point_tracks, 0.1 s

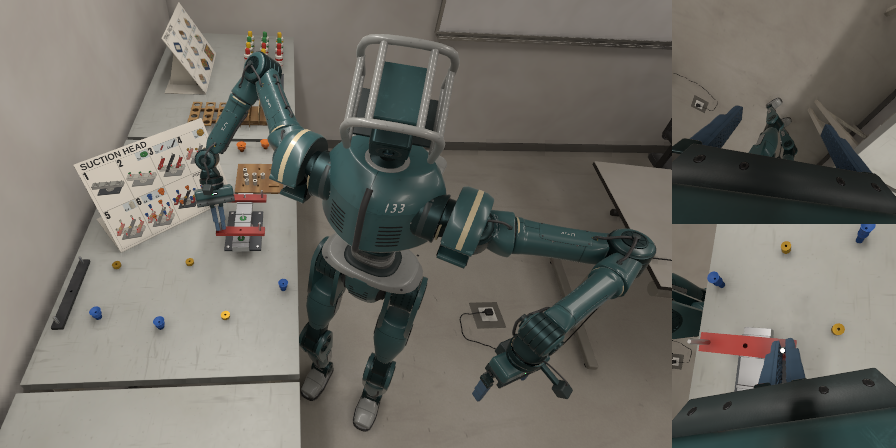R -357 6 1345, 11 95 29, -93 20 -30, 7. L 352 342 930, -7 69 72, -91 24 -33, 110. Base. Camera 1970, 7 -69 -72
0: (212.0, 187.0, 1.310)
1: (223.8, 224.0, 1.349)
2: (215.0, 225.8, 1.341)
10: (521.2, 356.5, 0.844)
11: (475.2, 394.5, 0.909)
12: (523.1, 372.2, 0.952)
base: (0.000, 0.000, 0.000)

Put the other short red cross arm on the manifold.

0: (212.2, 188.1, 1.312)
1: (222.9, 225.2, 1.350)
2: (216.3, 226.5, 1.344)
10: (521.2, 356.5, 0.844)
11: (475.3, 394.4, 0.909)
12: (523.1, 372.2, 0.952)
